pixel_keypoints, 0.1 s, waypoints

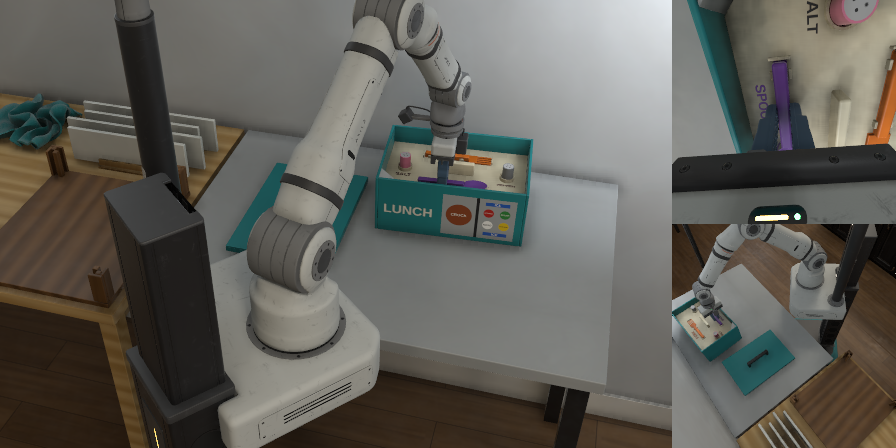R 229 -96 1836, 1 79 62, 22 -61 77, 13. Base. Camera 1177, -1 -79 -62

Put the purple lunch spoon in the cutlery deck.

R608364501604440503606429500 B500500500
